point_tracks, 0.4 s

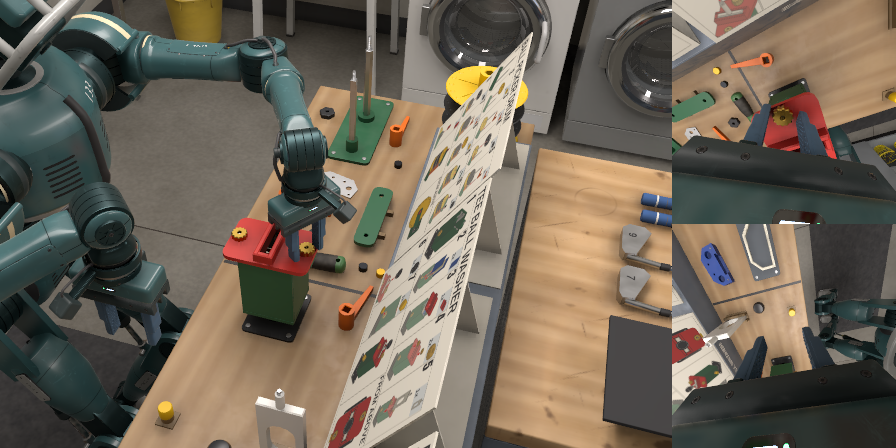R -271 140 1056, 0 72 69, -96 -21 21, 50. L -50 39 1315, -1 71 70, -81 41 -43, 37. Base. Camera 1137, 1 -72 -69
0: (115.1, 266.8, 0.972)
1: (155.9, 334.3, 1.048)
2: (108.5, 321.8, 1.063)
10: (303.4, 192.9, 1.231)
11: (290.7, 253.7, 1.303)
12: (318.9, 239.1, 1.328)
base: (0.000, 0.000, 0.000)

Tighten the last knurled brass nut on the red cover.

0: (115.0, 266.8, 0.972)
1: (155.9, 334.3, 1.048)
2: (108.4, 321.8, 1.063)
10: (303.3, 193.3, 1.231)
11: (300.2, 258.8, 1.296)
12: (309.7, 234.8, 1.335)
